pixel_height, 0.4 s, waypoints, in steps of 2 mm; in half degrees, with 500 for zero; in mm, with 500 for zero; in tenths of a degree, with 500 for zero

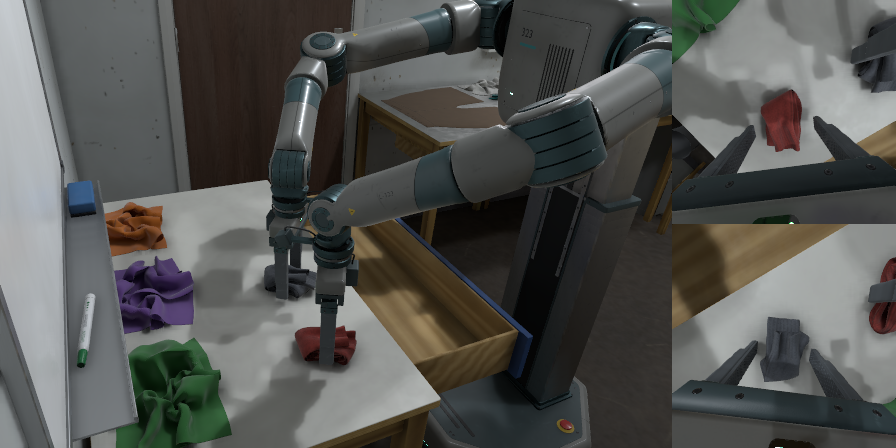R -69 666 926, 0 100 0, -20 0 -98, 96. L 18 648 731, 0 100 0, 4 0 100, 108. Base. Camera 1469, 2 49 87, 100 -5 0

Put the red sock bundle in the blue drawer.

R288279399 L327340402500500500500 B500500500
